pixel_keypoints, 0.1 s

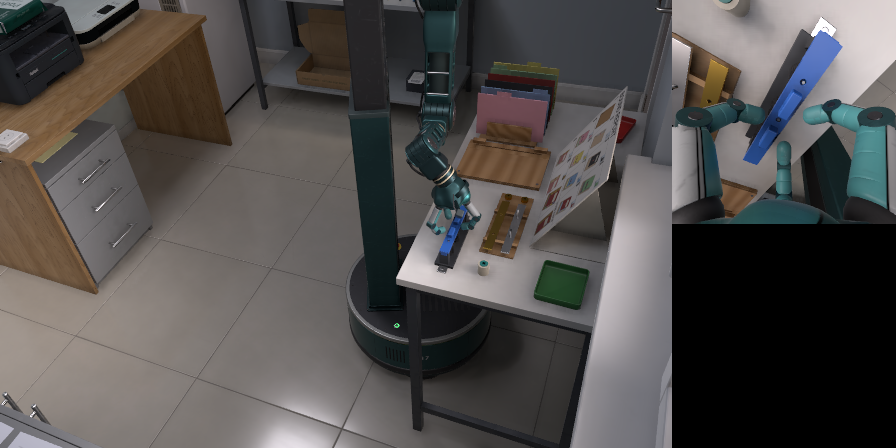R 306 7 1694, 14 75 65, -90 -18 39, 47, tips 0 -32 137, 28 16 137, -27 16 136. Base. Camera 1986, -11 -74 -67

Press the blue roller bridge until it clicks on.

R619446491632503492604494493t500500500i500500500m500500500 B500500500
